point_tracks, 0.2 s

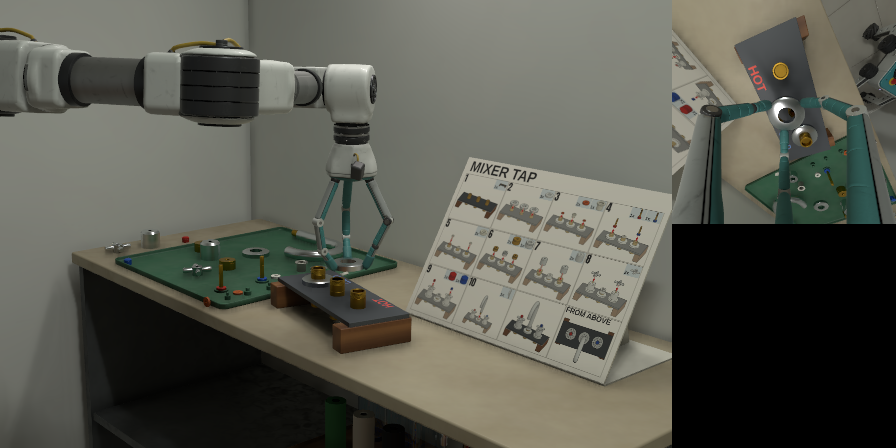R 24 63 1696, -1 97 23, -92 -10 39, 51, tips 0 -28 199, 29 17 199, -29 18 199. Base. Camera 571, 1 -97 -24
0: (350.1, 190.4, 1.668)
1: (369.0, 262.4, 1.682)
2: (330.2, 257.7, 1.710)
3: (0.000, -0.028, 0.199)
4: (0.029, 0.017, 0.199)
5: (-0.029, 0.018, 0.199)
base: (0.000, 0.000, 0.000)

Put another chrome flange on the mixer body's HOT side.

0: (354.8, 192.0, 1.649)
1: (369.8, 264.4, 1.665)
2: (338.7, 260.6, 1.688)
3: (0.000, -0.014, 0.196)
4: (0.008, 0.005, 0.193)
5: (-0.007, 0.006, 0.193)
